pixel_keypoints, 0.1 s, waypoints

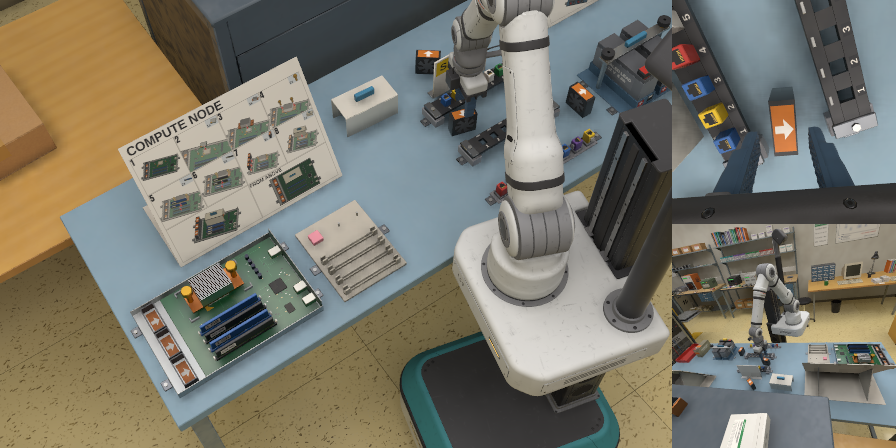R 291 -273 1890, 6 53 84, 30 80 -53, 42. Base. Camera 1558, -6 -54 -84

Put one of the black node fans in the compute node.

R629277512620316512631345512 B501500500
